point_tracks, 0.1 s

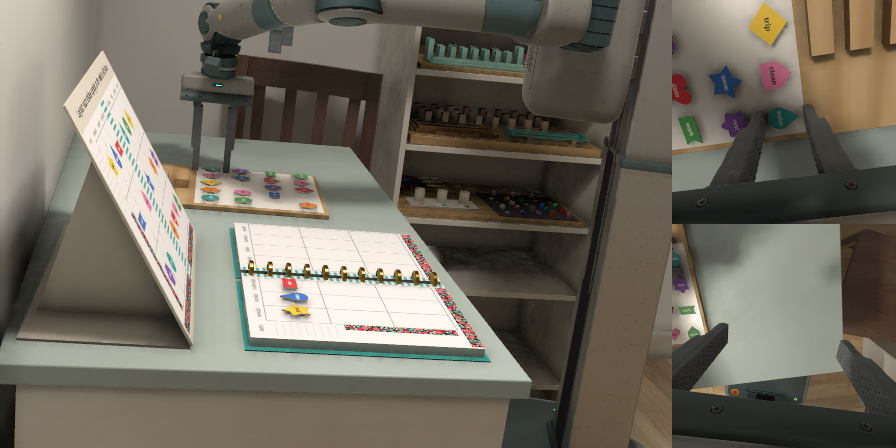R -110 -364 2056, -11 95 28, 12 -27 96, 128. L -231 -110 1893, -11 95 28, -99 -8 -13, 45. Base. Camera 478, 11 -95 -28
0: (285.9, -18.7, 2.022)
1: (273.7, 46.0, 1.985)
2: (286.1, 38.5, 2.126)
10: (215.4, 99.5, 1.859)
11: (192.4, 161.9, 1.888)
12: (227.6, 165.0, 1.897)
base: (0.000, 0.000, 0.000)

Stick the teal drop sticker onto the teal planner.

0: (286.1, -18.8, 2.022)
1: (273.8, 46.0, 1.985)
2: (286.2, 38.5, 2.126)
10: (215.3, 99.6, 1.859)
11: (196.4, 162.4, 1.889)
12: (223.5, 164.8, 1.896)
